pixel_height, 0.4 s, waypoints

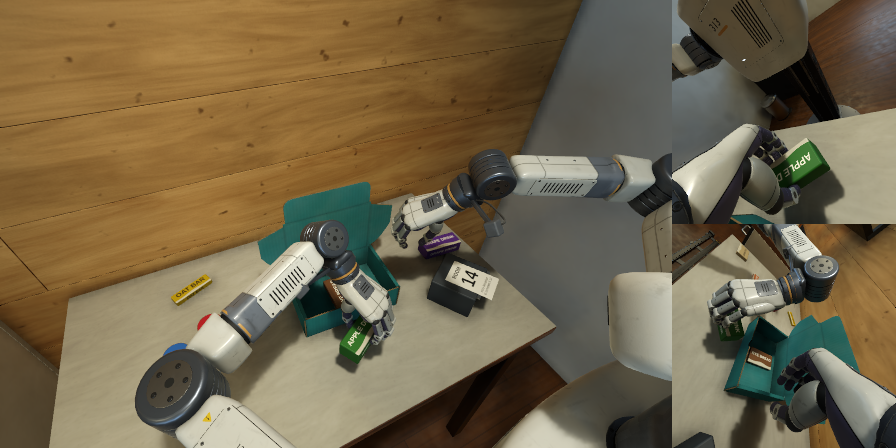R 175 532 542, -3 97 23, -100 -1 -7, 25, tips 15 27 124, 21 67 125, 4 67 125, -13 68 122, -27 69 110. L 57 631 380, 0 100 0, -83 0 56, 43, tips 16 -18 124, 21 -75 125, 4 -76 125, -13 -75 122, -28 -71 109. Base. Camera 743, 0 66 75, 100 0 0

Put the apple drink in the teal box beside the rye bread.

R413240211t500500499m500500500r500499500l500500500 L340296142500442500486t500491499i500505499m500503500r500502499l500500500 B500500500
